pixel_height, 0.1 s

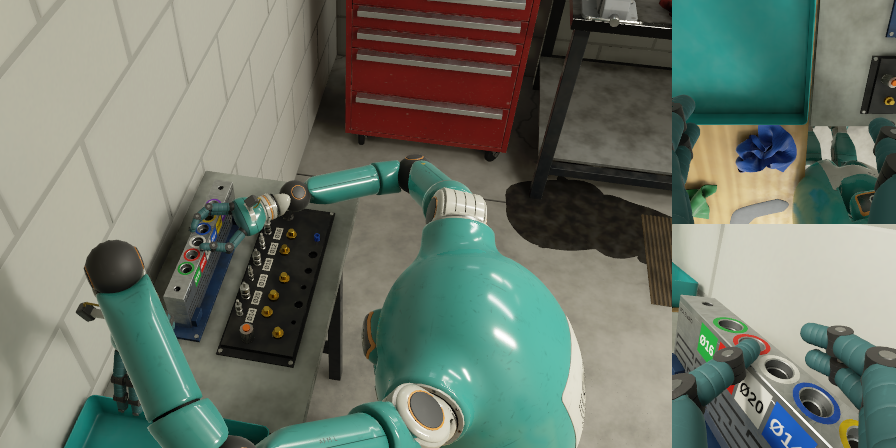R -300 1186 1038, -85 -2 -52, -47 -40 79, 32, tips 0 -27 145, 12 20 146, -12 24 146. L -291 970 589, 0 100 0, 24 0 97, 126, tips 0 75 145, 12 -74 147, -12 -74 147. Base. Camera 1305, 0 74 67, 100 1 0

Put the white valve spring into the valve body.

R198230131500500499495t500504500i500501500m500497500 L149362335 B500500500
